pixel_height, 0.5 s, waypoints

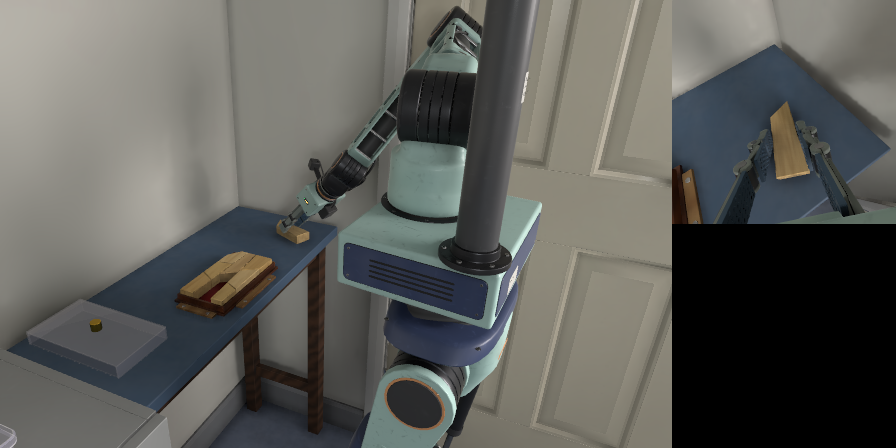R -101 583 1256, -49 71 49, 70 -1 71, 36. Base. Camera 625, 1 42 91, 100 -2 0

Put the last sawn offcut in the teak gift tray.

R284216074500515500489
